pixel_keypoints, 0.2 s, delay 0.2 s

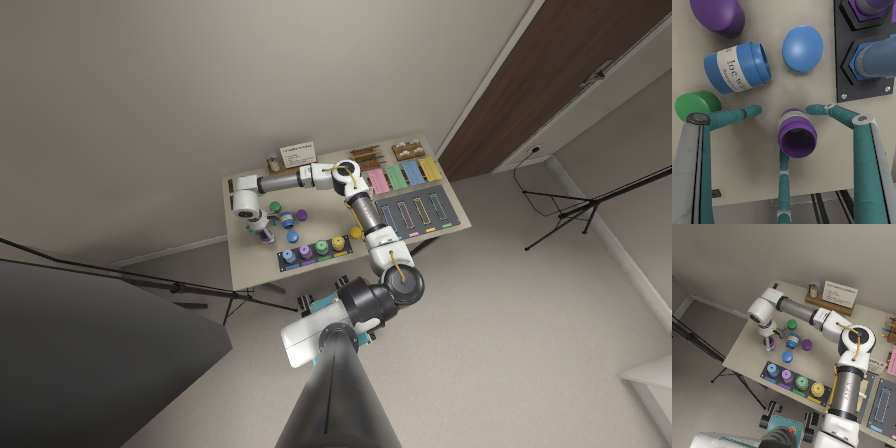R -308 40 1036, 0 36 93, -42 85 -33, 77, tips 0 -45 199, 39 23 200, -39 23 199. Camera 1016, 0 -36 -93

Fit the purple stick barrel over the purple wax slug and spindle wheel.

R421501478i500500500m501500500
